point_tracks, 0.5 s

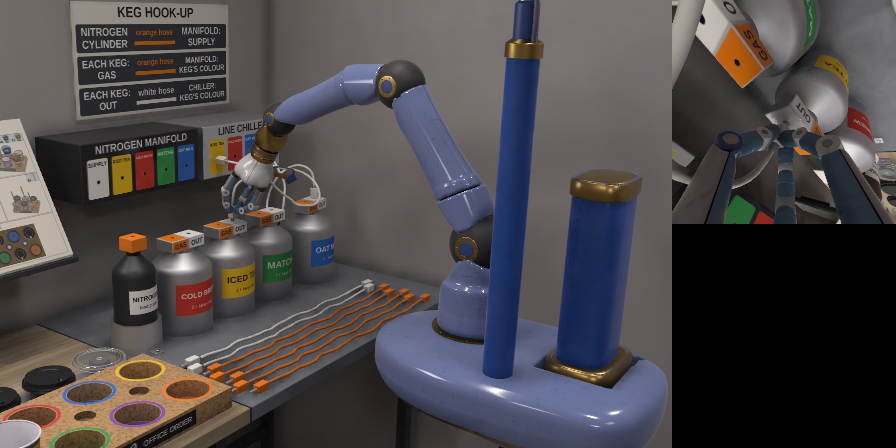R -230 -36 1891, -43 76 48, -23 42 -88, 5, tips 0 -14 147, 2 2 142, -11 9 147. Base. Camera 702, 2 -97 -26
0: (255.8, 166.1, 1.834)
1: (237.7, 205.2, 1.902)
2: (234.1, 209.5, 1.880)
3: (0.000, -0.014, 0.147)
4: (0.002, 0.002, 0.142)
5: (-0.011, 0.009, 0.147)
base: (0.000, 0.000, 0.000)

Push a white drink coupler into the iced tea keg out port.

0: (254.3, 171.8, 1.840)
1: (238.3, 209.8, 1.915)
2: (232.4, 216.9, 1.879)
3: (0.000, 0.012, 0.131)
4: (-0.018, -0.010, 0.124)
5: (0.020, -0.012, 0.121)
